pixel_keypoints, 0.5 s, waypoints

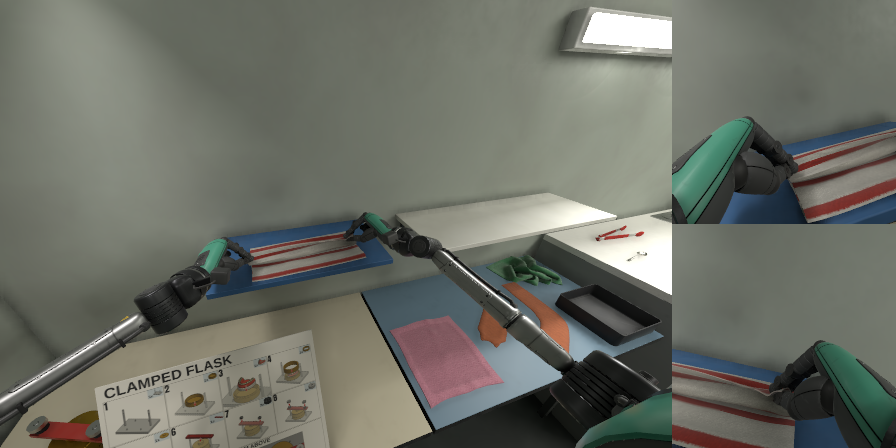R 39 35 688, -69 40 60, -17 -90 41, 0, tips 15 42 124, 25 48 125, 6 48 126, -10 43 56, -22 42 51. L -220 85 595, 39 25 88, 29 88 -38, 0, tips 14 -46 123, 23 -44 124, 6 -50 127, -10 -43 56, -22 -42 51. Base. Head -17 28. Camera 1537, 0 -88 -48

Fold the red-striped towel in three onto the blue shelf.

R548498492515528492513519493t506538478i492480489m497480486r500500500l500500501 L369548492411565492410553492t506466479i494515491m497521485r500500500l501501501 B500500500
